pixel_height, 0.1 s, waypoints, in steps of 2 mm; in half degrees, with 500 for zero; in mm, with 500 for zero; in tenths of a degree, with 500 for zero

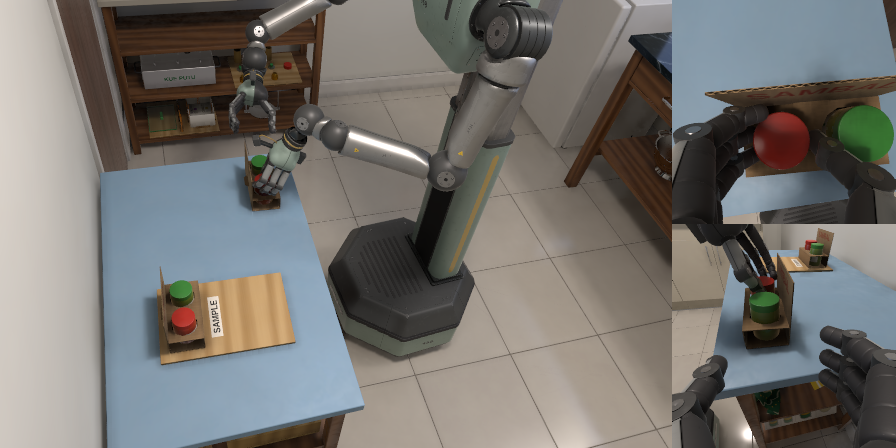R -143 1123 1330, 4 33 -94, -99 -11 -8, 87, tips 0 -64 146, 23 41 146, 0 41 146, -23 41 147. L -88 1134 1124, -47 88 -6, -6 3 100, 44, tips 0 29 145, 23 -23 145, 0 -32 147, -23 -27 147. Base. Camera 2007, 7 75 65, 100 -9 0

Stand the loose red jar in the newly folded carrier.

R250125442500499502501t500499500i500500500m500500500r500499500 L263179436502500500486t500488496i500502500m500512498r500507499 B501500500
